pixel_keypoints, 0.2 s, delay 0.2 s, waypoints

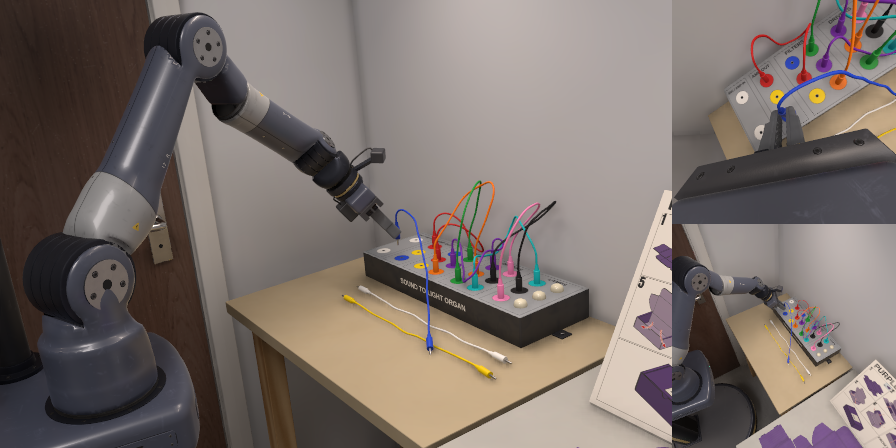R 109 11 1385, 68 64 36, 23 28 -93, 9. Base. Camera 554, -11 -95 -30

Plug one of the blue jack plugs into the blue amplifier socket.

R517458504555516501559520507 B499500500
